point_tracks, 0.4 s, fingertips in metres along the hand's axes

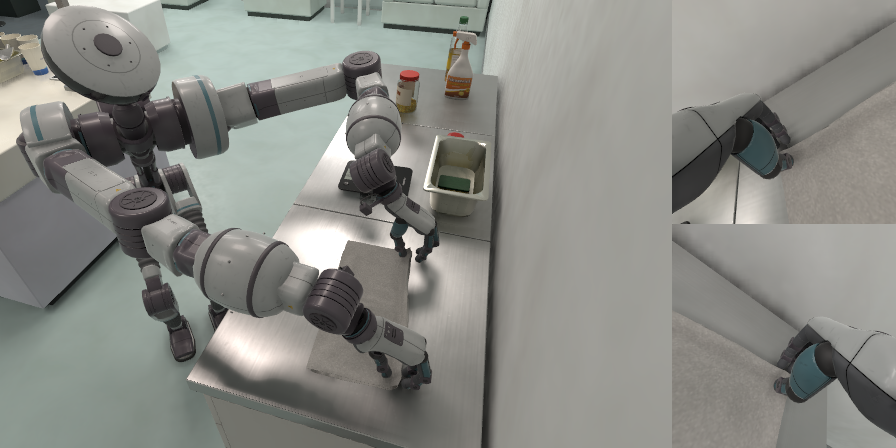R 122 294 848, 4 75 66, 98 11 -19, 20, tips 22 38 153, 30 77 155, 6 78 155. L 194 74 1103, 0 76 65, -98 -14 16, 21, tips 21 -38 153, 30 -80 156, 4 -79 154. Camera 805, 0 -75 -66
0: (400.1, 336.3, 0.769)
1: (386.4, 369.6, 0.851)
2: (406.4, 373.2, 0.844)
3 thumb: (0.022, 0.038, 0.153)
4 index: (0.030, 0.077, 0.155)
5 middle: (0.006, 0.078, 0.155)
10: (415.8, 215.8, 1.025)
11: (402.2, 250.4, 1.106)
12: (418.0, 252.8, 1.100)
13 thumb: (0.021, -0.038, 0.153)
14 index: (0.030, -0.080, 0.156)
15 middle: (0.004, -0.079, 0.154)

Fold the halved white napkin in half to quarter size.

0: (403.8, 337.2, 0.767)
1: (385.9, 370.1, 0.852)
2: (420.9, 375.3, 0.837)
3 thumb: (0.021, 0.023, 0.153)
4 index: (0.030, 0.093, 0.154)
5 middle: (0.006, 0.093, 0.154)
10: (421.5, 216.5, 1.023)
11: (401.9, 250.3, 1.106)
12: (429.0, 254.3, 1.095)
13 thumb: (0.022, -0.023, 0.153)
14 index: (0.030, -0.093, 0.154)
15 middle: (0.006, -0.092, 0.154)
